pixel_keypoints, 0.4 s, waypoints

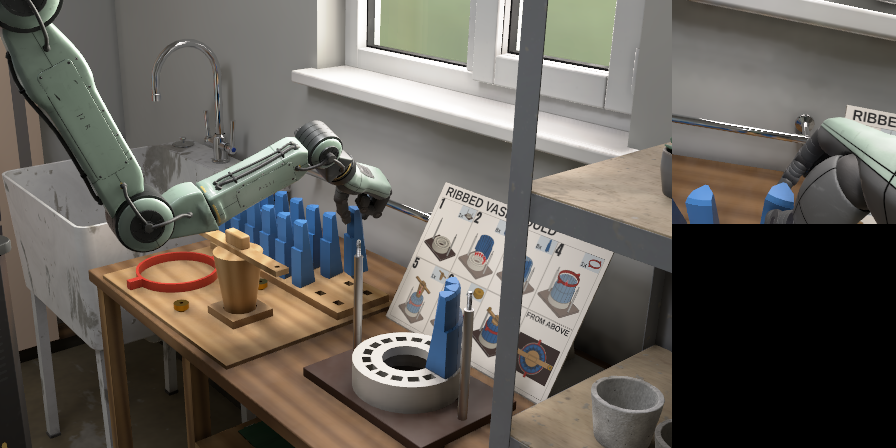R 42 -19 1796, -13 70 70, 91 -19 36, 10, tips 19 35 148, 21 75 150, 8 54 75, -13 51 67. Camera 814, 0 -94 -35

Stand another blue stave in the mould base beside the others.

R529430457527497464537496457t502518494i503483494m500500500r500499501
